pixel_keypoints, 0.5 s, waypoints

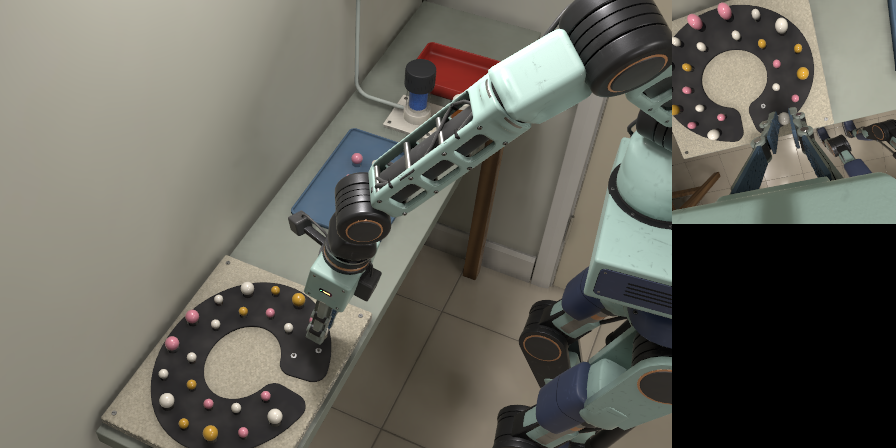R -21 146 1271, -19 59 79, 45 -66 60, 19. Base. Camera 1108, 0 -67 -74

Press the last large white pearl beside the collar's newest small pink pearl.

R497600501479672505485657496 B500500500
